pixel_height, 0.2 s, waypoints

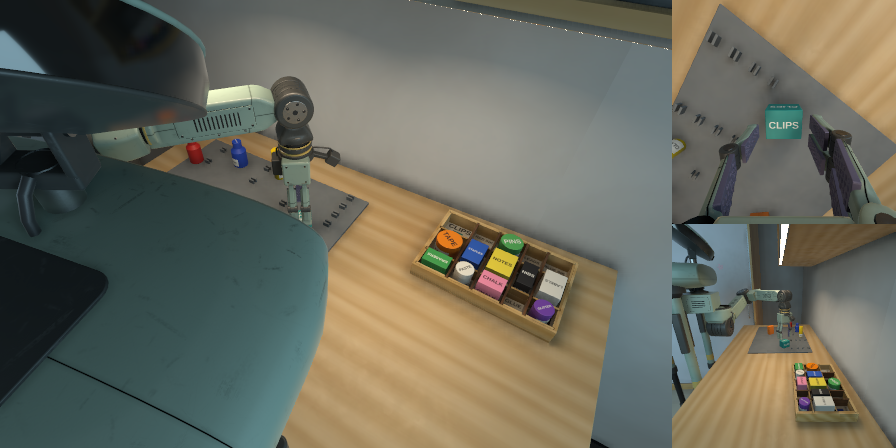R -76 590 630, 0 100 0, 6 0 -100, 63. Base. Camera 677, 0 71 70, 100 0 0

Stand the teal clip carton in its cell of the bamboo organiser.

R300210074 B500500500
